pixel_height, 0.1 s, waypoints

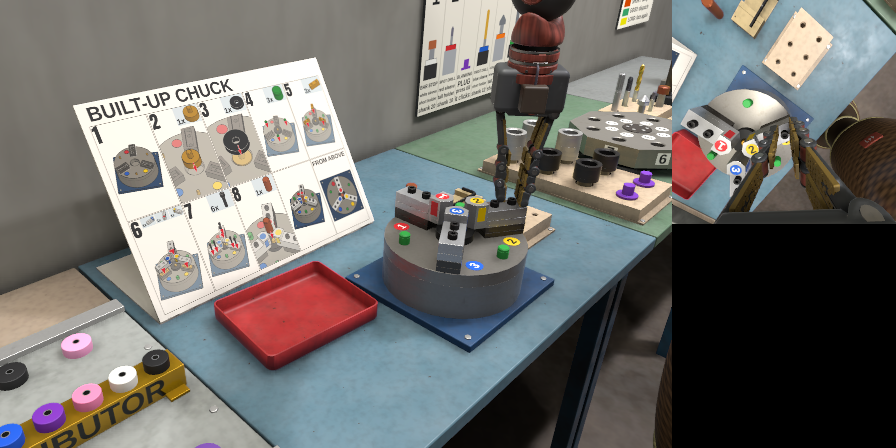R 264 355 784, 0 100 0, 99 0 -10, 17. Camera 507, 0 47 88, 100 -1 0

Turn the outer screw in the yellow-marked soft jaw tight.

R509188151500433501492
